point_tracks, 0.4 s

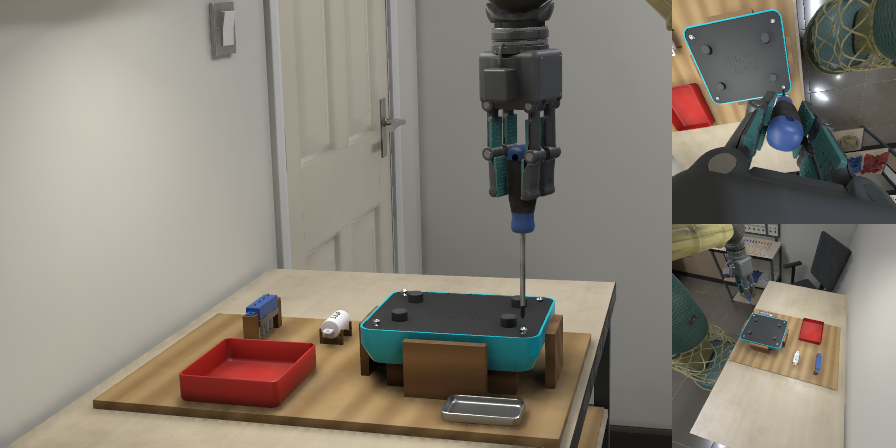R 213 -51 1253, 5 98 20, 72 10 -69, 31. Base. Camera 1339, -4 -98 -20
0: (519.3, 73.4, 1.229)
1: (502.5, 177.2, 1.270)
2: (539.5, 180.6, 1.235)
base: (0.000, 0.000, 0.000)

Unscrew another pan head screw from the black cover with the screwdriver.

0: (520.0, 71.0, 1.228)
1: (521.1, 173.5, 1.273)
2: (521.1, 179.6, 1.231)
